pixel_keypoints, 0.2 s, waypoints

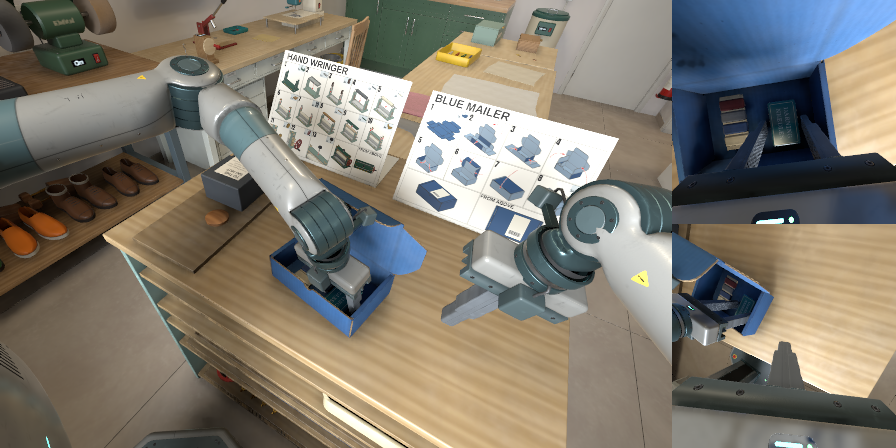R 175 138 489, -30 54 79, 89 45 3, 0. L 9 146 657, 11 57 81, 76 48 -44, 62. Base. Camera 576, 6 -72 -69

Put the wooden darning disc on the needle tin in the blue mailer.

R670588500608629500619638500 L498564494519622495489587495 B500500500
